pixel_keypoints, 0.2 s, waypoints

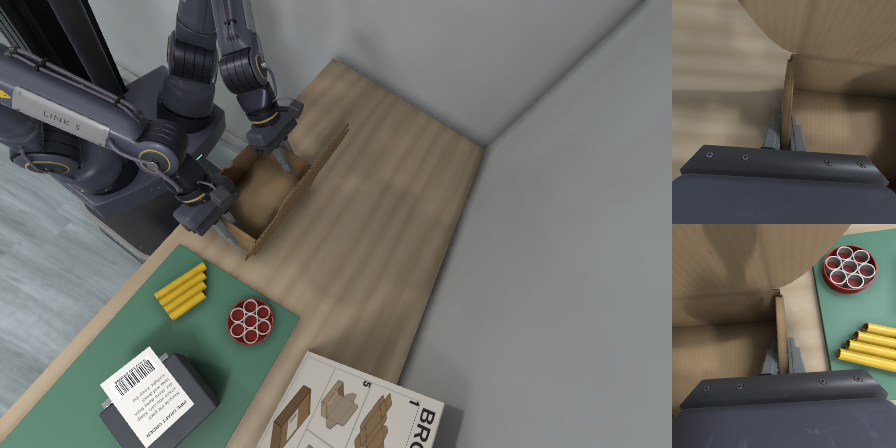R -210 25 654, 28 64 71, -49 73 -47, 9. L -112 -144 758, 28 64 71, -48 74 -47, 9. Base. Camera 1461, 24 -41 -88

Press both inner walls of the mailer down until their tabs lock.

R365455501402509499395522503 L431350516449418517455409512 B500500500
